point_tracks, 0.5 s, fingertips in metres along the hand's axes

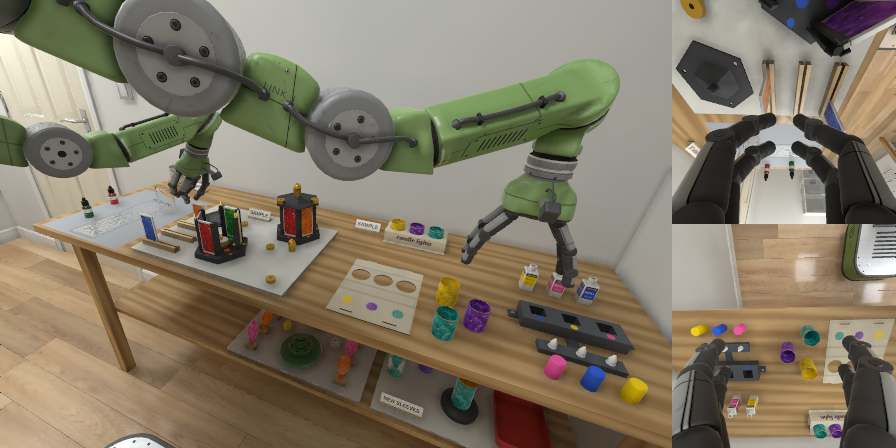R 298 64 504, -5 90 44, -93 -20 31, 126, tips 18 -74 147, 18 74 147, -18 74 147, -18 -74 147. L -453 -89 920, -43 73 54, -37 40 -84, 18, tips 18 17 146, 18 -17 146, -18 -17 146, -18 17 147. Base. Camera 499, 4 -90 -44
0: (537.9, 194.0, 0.451)
1: (564.1, 272.4, 0.482)
2: (466.7, 251.1, 0.527)
3 thumb: (0.018, -0.074, 0.147)
4 index: (0.018, 0.074, 0.147)
5 middle: (-0.018, 0.074, 0.147)
6 ring: (-0.018, -0.074, 0.147)
10: (193.6, 161.0, 0.855)
11: (181.7, 195.9, 0.904)
12: (191.4, 192.0, 0.936)
13 thumb: (0.018, 0.017, 0.146)
14 index: (0.018, -0.017, 0.146)
15 middle: (-0.018, -0.017, 0.146)
16 ring: (-0.018, 0.017, 0.147)
base: (0.000, 0.000, 0.000)

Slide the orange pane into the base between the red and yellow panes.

0: (537.7, 193.9, 0.451)
1: (564.0, 272.3, 0.482)
2: (466.6, 251.1, 0.527)
10: (200.2, 162.6, 0.882)
11: (188.1, 196.4, 0.931)
12: (197.3, 192.6, 0.962)
